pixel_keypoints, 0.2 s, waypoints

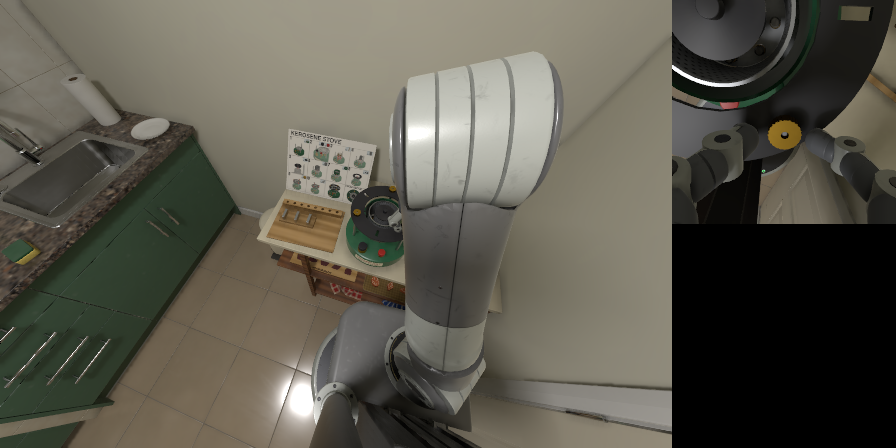R 251 9 776, 5 54 84, 99 -12 2, 37, tips 0 -32 177, 30 125 157, 0 28 178, -30 125 157. Base. Camera 1708, 0 -54 -84

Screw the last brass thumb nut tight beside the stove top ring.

R581471503566507497576498509t500503500i500500500m500501500r500500500 B500500500
